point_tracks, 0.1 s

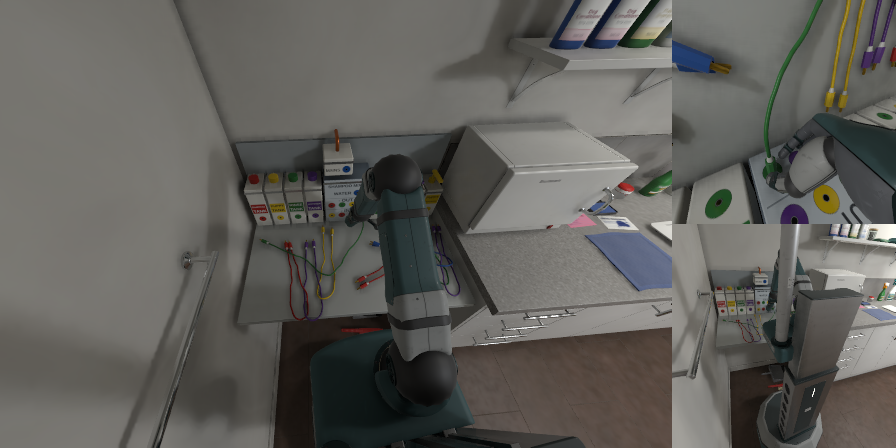R 110 -37 1029, 45 -28 85, -72 46 52, 14, tips 15 27 124, 15 67 125, 7 44 68. Base. Head -10 49. Camera 1661, 0 -65 -76
0: (348.5, 222.0, 0.927)
1: (361.7, 213.2, 1.020)
2: (356.1, 216.7, 1.038)
3: (0.015, 0.027, 0.124)
4: (0.015, 0.067, 0.125)
5: (0.007, 0.044, 0.068)
base: (0.000, 0.000, 0.000)
head: (-0.169, 0.861)

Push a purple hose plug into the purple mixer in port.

0: (340.7, 223.2, 0.905)
1: (354.7, 214.6, 1.000)
2: (348.7, 217.7, 1.017)
3: (0.015, 0.026, 0.124)
5: (0.006, 0.044, 0.074)
head: (-0.171, 0.861)
